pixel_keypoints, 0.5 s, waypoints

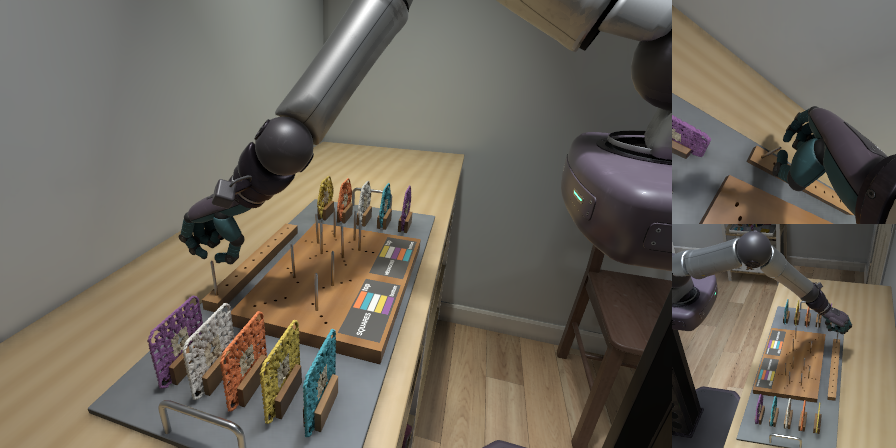R -198 60 642, -9 89 46, -94 -23 26, 6, tips 18 32 106, 18 62 108, 7 44 73, -10 40 65, -22 39 59. Base. Camera 421, 0 -90 -43

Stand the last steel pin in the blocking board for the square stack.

R373470513385573511369565513t500500500i500500500m500500501r500501502l500500500 B500500500
